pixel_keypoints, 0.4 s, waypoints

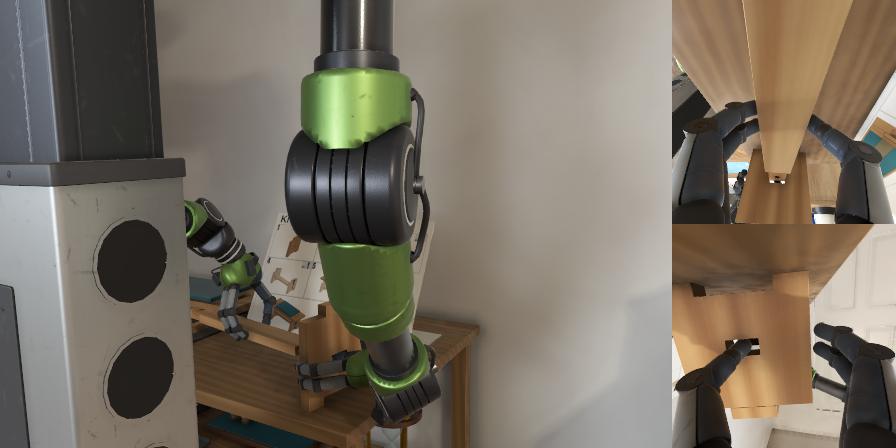R -22 233 929, -70 16 69, -68 12 -72, 69, tips 0 -46 146, 12 40 146, -12 40 147. L -164 207 1123, 23 97 -9, 69 -10 71, 43, tips 0 30 144, 12 -31 146, -12 -31 146. Base. Camera 1169, -2 -99 -14

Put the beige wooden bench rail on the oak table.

R552699496514699493480722495t500503500i500500500m500500500 L404565500426649495407657505t500468488i500530489m500530490 B500500500
